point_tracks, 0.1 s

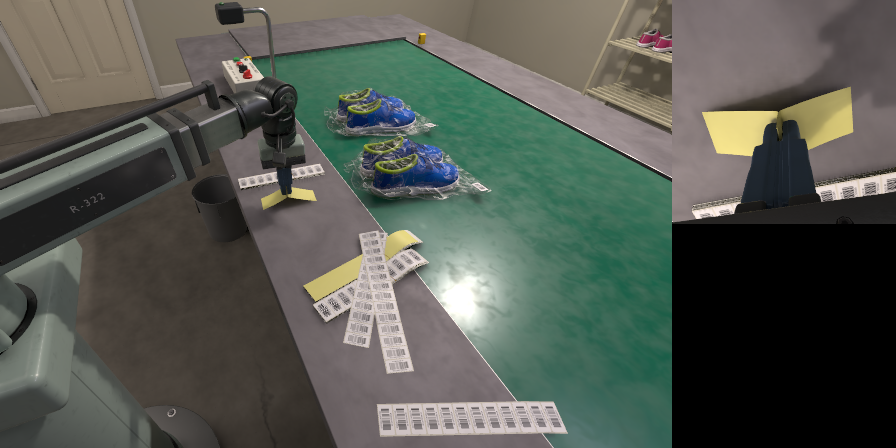R -119 -87 870, 0 74 67, -96 18 -21, 2. Camera 1339, 1 -74 -67
0: (279.8, 141.1, 0.789)
1: (289.2, 185.6, 0.872)
2: (280.0, 187.0, 0.867)

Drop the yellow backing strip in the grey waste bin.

0: (276.8, 124.6, 0.764)
1: (287.4, 171.9, 0.847)
2: (276.8, 173.5, 0.842)
